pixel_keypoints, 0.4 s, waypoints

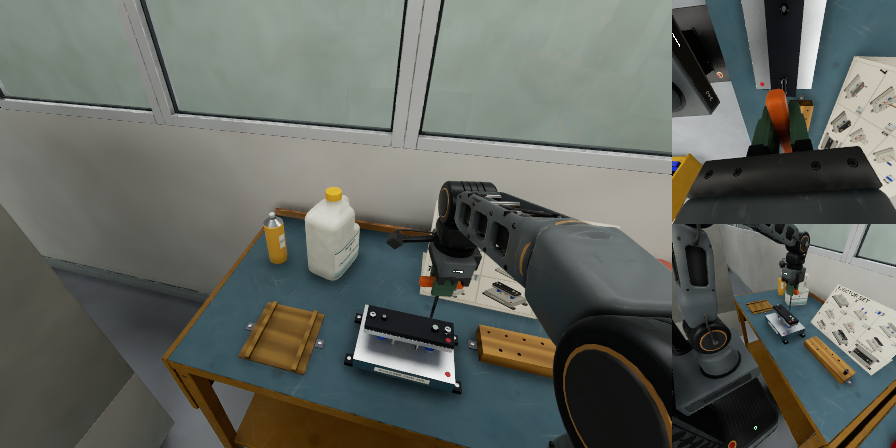R 205 119 576, 0 80 59, 7 -59 80, 15. Base. Camera 687, 0 -81 -59

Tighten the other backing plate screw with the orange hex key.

R640534503626609514620597491 B500500500
